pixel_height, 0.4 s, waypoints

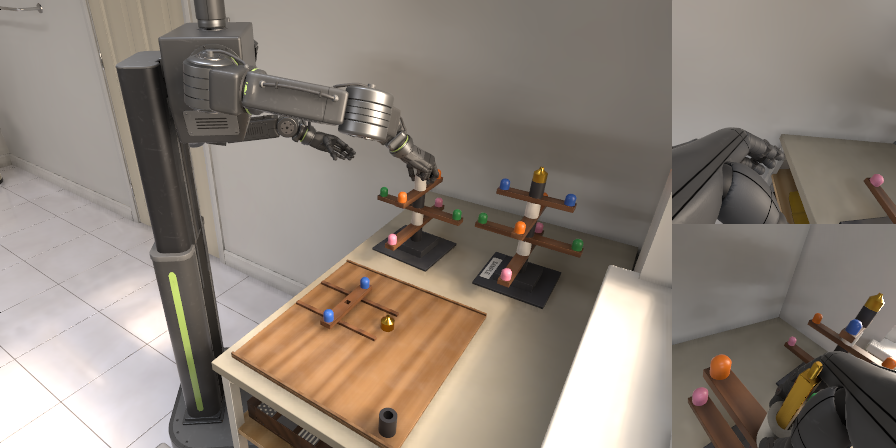R 232 520 1183, 11 94 34, 96 -2 -27, 23, tips 12 18 104, 20 52 105, 4 56 105, -8 36 47, -18 35 43. L 22 543 1416, 64 51 -57, -58 -16 -80, 81, tips 13 10 103, 18 -89 104, 3 -90 105, -11 -90 102, -24 -88 86. Base. Camera 742, 0 49 87, 100 1 0

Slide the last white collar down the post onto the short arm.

R421177224500500500506t500497500i500503500m500504500r500499500l500500500 L343154200500500500500 B500500500
